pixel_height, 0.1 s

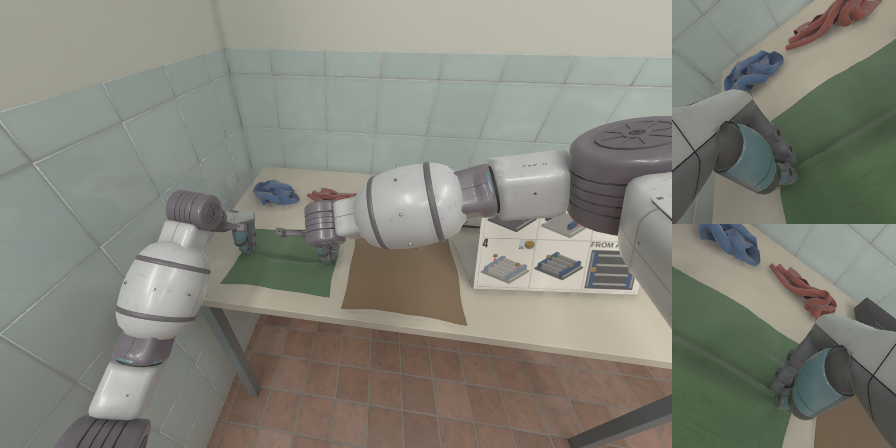R -25 568 527, -1 100 0, 17 0 99, 0, tips 19 47 153, 33 61 154, 6 64 154. L -267 568 567, 0 100 -1, -16 -1 -99, 0, tips 23 -46 154, 34 -64 155, 6 -61 153. Base. Head 6 40. Camera 589, 0 64 77, 100 0 0

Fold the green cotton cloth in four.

R327257017500500500500t505528489i495483493m501492496 L247247018500500500501t501468487i494522491m501507496 B500500500
